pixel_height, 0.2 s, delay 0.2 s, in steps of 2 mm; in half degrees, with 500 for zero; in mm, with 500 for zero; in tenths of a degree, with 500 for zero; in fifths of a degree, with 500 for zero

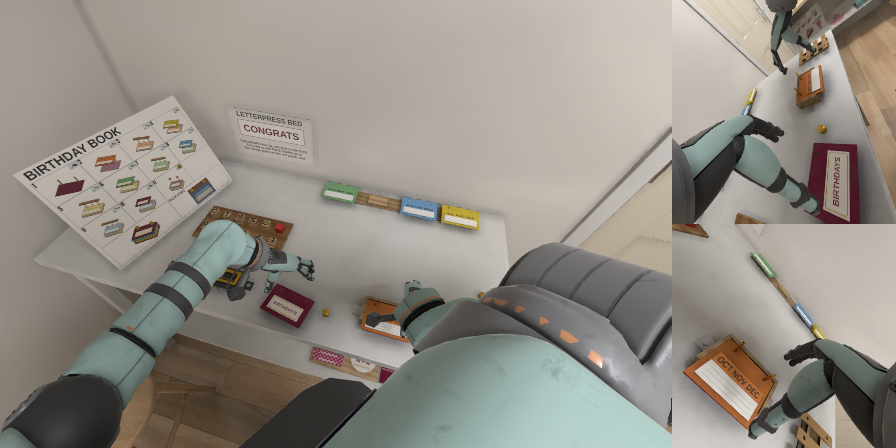R 160 613 274, 3 100 -4, 28 3 96, 81, tips 13 -10 103, 18 89 104, 4 90 105. L -96 596 333, 0 100 0, -94 0 -35, 81, tips 13 10 103, 18 -89 104, 3 -90 105. Base. Head -40 49. Camera 1500, 1 76 65, 100 -1 0

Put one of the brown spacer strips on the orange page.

R460323444504499503476t500517501i500483501m500486500 L289281452500500500500 B500500500 E500500
